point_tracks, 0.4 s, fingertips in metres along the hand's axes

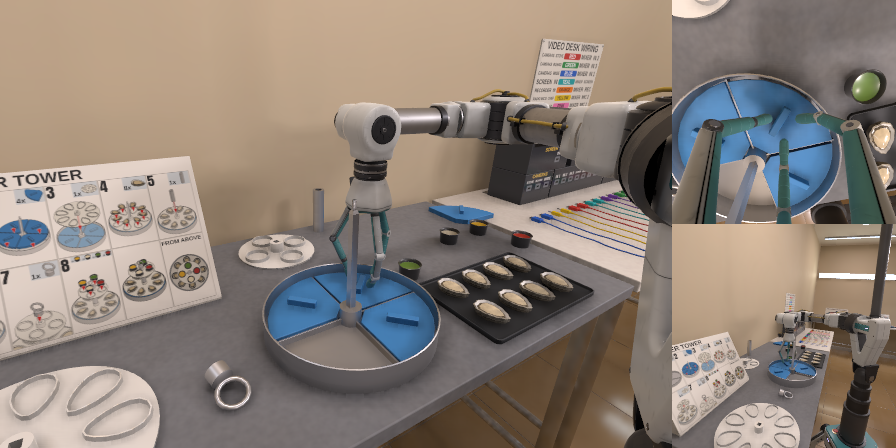R 58 103 736, -2 93 37, 97 10 -22, 41, tips 0 -28 200, 23 13 200, -23 13 199. Base. Camera 1253, 1 -92 -38
0: (366.7, 218.9, 0.691)
1: (349.0, 272.5, 0.743)
2: (379.0, 276.6, 0.729)
3 thumb: (0.000, -0.028, 0.200)
4 index: (0.023, 0.013, 0.200)
5 middle: (-0.023, 0.013, 0.199)
base: (0.000, 0.000, 0.000)

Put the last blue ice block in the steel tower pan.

0: (392.5, 188.6, 0.744)
1: (374.7, 240.7, 0.795)
2: (402.1, 243.9, 0.782)
3 thumb: (0.000, -0.026, 0.199)
